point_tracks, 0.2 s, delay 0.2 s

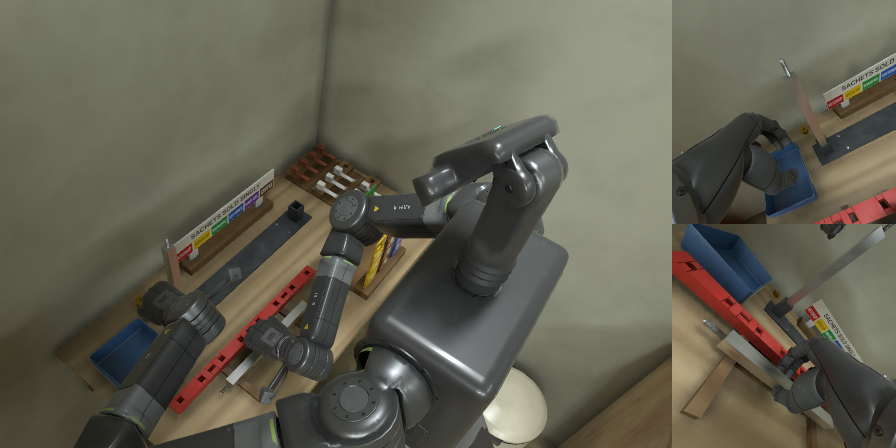R -169 284 1194, -15 41 90, -76 -63 16, 15, tips 15 31 124, 24 61 125, 6 62 125, -10 40 61, -21 40 55. L -319 174 1041, -12 48 87, 78 58 -21, 35, tips 15 -22 124, 24 -72 126, 7 -72 125, -10 -40 66, -21 -39 59. Base. Camera 1127, 11 -66 -74
0: (261.9, 336.6, 1.086)
1: (266.4, 353.1, 1.191)
2: (254.9, 342.8, 1.197)
3: (0.015, 0.031, 0.124)
4: (0.024, 0.061, 0.125)
5: (0.006, 0.062, 0.125)
6: (-0.010, 0.040, 0.061)
7: (-0.021, 0.040, 0.055)
10: (164.0, 288.9, 0.937)
11: (184.0, 319.6, 1.035)
12: (164.2, 302.6, 1.047)
13: (0.015, -0.022, 0.124)
14: (0.024, -0.072, 0.126)
15: (0.007, -0.072, 0.125)
16: (-0.010, -0.040, 0.066)
17: (-0.021, -0.039, 0.059)
base: (0.000, 0.000, 0.000)

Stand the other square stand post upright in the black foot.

0: (266.8, 310.5, 1.062)
1: (265.9, 330.9, 1.164)
2: (259.1, 324.7, 1.168)
3: (0.017, 0.049, 0.118)
4: (0.023, 0.052, 0.122)
5: (0.006, 0.053, 0.121)
6: (-0.010, 0.041, 0.057)
7: (-0.021, 0.041, 0.052)
10: (164.0, 288.9, 0.937)
11: (184.0, 319.6, 1.035)
12: (164.2, 302.5, 1.047)
